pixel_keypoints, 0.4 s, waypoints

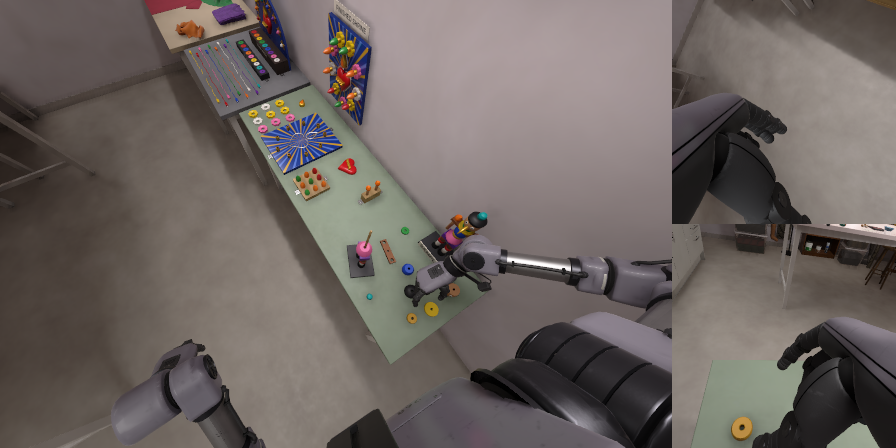R 290 239 711, 10 74 66, -99 14 -1, 46, tips 15 4 124, 24 88 126, 5 43 74, -11 40 66, -27 38 59. L -345 371 558, -8 76 64, 42 61 -67, 96, tips 15 12 123, 26 -105 124, 5 -106 125, -16 -106 122, -40 -102 103. Base. Head -28 66. Camera 935, 0 -41 -91

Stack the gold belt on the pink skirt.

R595605572595632563579634565t500500500i500499500m500500499r500500499l500500500 L344692499362760499362686499t500500500 B500500500 E502500
